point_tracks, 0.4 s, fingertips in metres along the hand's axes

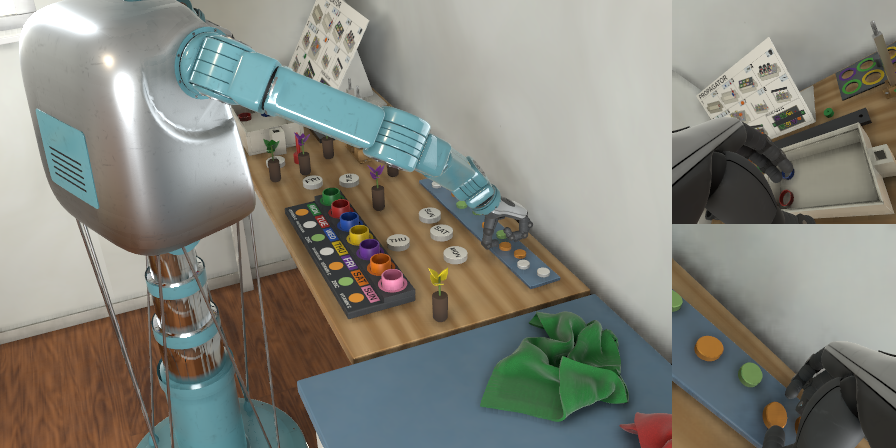R 359 45 1734, 8 85 52, 94 -23 24, 21, tips 17 22 106, 17 72 108, 6 44 75. L -293 -408 2137, 8 85 52, -66 43 -62, 47, tips 15 -16 125, 21 -78 126, 4 -78 126. Base. Camera 983, -8 -85 -52
0: (507.0, 195.3, 1.671)
1: (496.5, 246.9, 1.729)
2: (513.7, 242.2, 1.739)
3 thumb: (0.017, 0.022, 0.106)
4 index: (0.017, 0.072, 0.108)
5 middle: (0.006, 0.044, 0.075)
10: (215.3, 20.9, 2.075)
11: (212.7, 70.2, 2.116)
12: (231.8, 62.1, 2.158)
13 thumb: (0.015, -0.016, 0.125)
14 index: (0.021, -0.078, 0.126)
15 middle: (0.004, -0.078, 0.126)
base: (0.000, 0.000, 0.000)

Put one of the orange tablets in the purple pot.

0: (506.9, 198.4, 1.675)
1: (496.4, 249.8, 1.732)
2: (513.7, 245.1, 1.743)
5 middle: (0.006, 0.043, 0.075)
10: (215.3, 20.9, 2.075)
11: (212.7, 70.2, 2.116)
12: (231.8, 62.1, 2.157)
13 thumb: (0.015, -0.015, 0.125)
14 index: (0.021, -0.077, 0.126)
15 middle: (0.004, -0.078, 0.125)
